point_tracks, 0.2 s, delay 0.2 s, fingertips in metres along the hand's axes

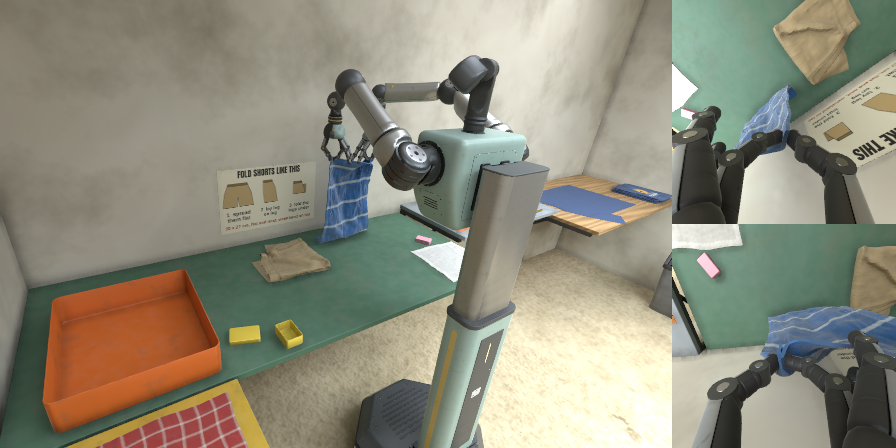R 157 -307 1680, -10 89 45, -84 17 -51, 2, tips 0 -13 143, 23 78 145, 0 7 143, -23 83 144. L -14 -290 1567, -7 89 44, -98 -14 13, 0, tips 0 10 144, 23 -77 146, 0 -7 145, -23 -77 145. Base. Camera 830, 7 -91 -42
0: (372.4, 131.2, 1.626)
1: (370.6, 156.8, 1.686)
2: (366.9, 157.2, 1.674)
3 thumb: (0.000, -0.013, 0.143)
4 index: (0.023, 0.078, 0.145)
5 middle: (0.000, 0.007, 0.143)
6 ring: (-0.023, 0.083, 0.144)
10: (333.5, 128.5, 1.514)
11: (329.4, 156.1, 1.569)
12: (333.9, 156.6, 1.566)
13 thumb: (0.000, 0.010, 0.144)
14 index: (0.023, -0.077, 0.146)
15 middle: (0.000, -0.007, 0.145)
16 ring: (-0.023, -0.077, 0.145)
base: (0.000, 0.000, 0.000)

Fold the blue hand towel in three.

0: (374.7, 130.1, 1.610)
1: (372.5, 156.0, 1.671)
2: (369.0, 156.3, 1.660)
3 thumb: (0.000, 0.007, 0.134)
5 middle: (0.000, -0.018, 0.128)
6 ring: (-0.023, 0.088, 0.140)
10: (335.6, 127.2, 1.498)
11: (331.2, 155.1, 1.554)
12: (335.8, 155.7, 1.551)
13 thumb: (0.000, 0.001, 0.140)
15 middle: (0.000, 0.005, 0.139)
16 ring: (-0.023, -0.077, 0.146)
base: (-0.079, 0.000, -0.002)
